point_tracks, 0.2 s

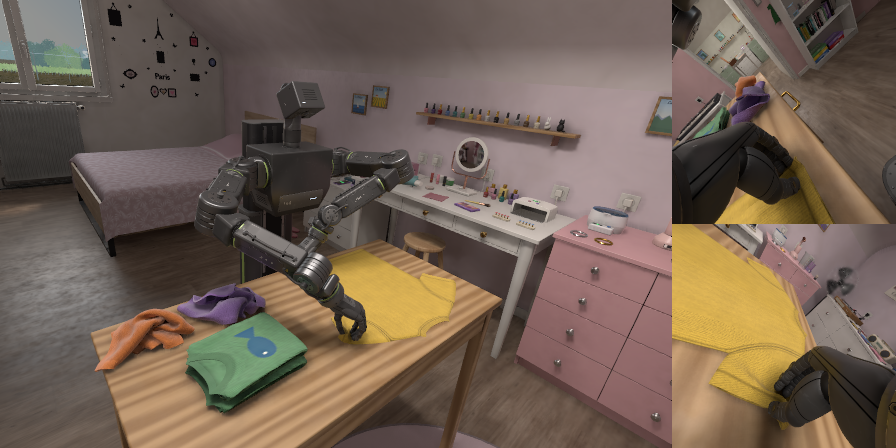R 30 266 880, -8 92 38, 99 1 17, 13, tips 12 25 105, 18 51 106, 3 52 106, -10 50 102, -23 53 92. L -115 150 1138, -8 92 38, 74 -20 64, 14, tips 13 -25 104, 18 -51 105, 3 -51 105, -10 -49 102, -23 -50 92. Base. Camera 1387, 8 -92 -37
0: (351.7, 289.0, 0.834)
1: (340.5, 330.5, 0.877)
2: (353.7, 330.0, 0.883)
3: (0.012, 0.025, 0.105)
4: (0.018, 0.051, 0.106)
5: (0.003, 0.052, 0.106)
6: (-0.010, 0.050, 0.102)
7: (-0.023, 0.053, 0.092)
10: (300.8, 235.6, 1.093)
11: (303.4, 268.2, 1.149)
12: (295.0, 271.2, 1.127)
13: (0.013, -0.025, 0.104)
14: (0.018, -0.051, 0.105)
15: (0.003, -0.051, 0.105)
16: (-0.010, -0.049, 0.102)
17: (-0.023, -0.050, 0.092)
base: (0.000, 0.000, 0.000)

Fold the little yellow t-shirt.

0: (352.9, 290.2, 0.836)
1: (343.6, 331.4, 0.879)
2: (352.5, 331.1, 0.883)
3: (0.012, 0.030, 0.105)
4: (0.018, 0.042, 0.105)
5: (0.003, 0.046, 0.106)
6: (-0.010, 0.044, 0.102)
7: (-0.023, 0.047, 0.092)
10: (301.6, 236.1, 1.096)
11: (303.3, 268.9, 1.149)
12: (296.6, 271.2, 1.133)
13: (0.013, -0.028, 0.104)
14: (0.018, -0.046, 0.105)
15: (0.003, -0.047, 0.105)
16: (-0.010, -0.043, 0.102)
17: (-0.023, -0.043, 0.092)
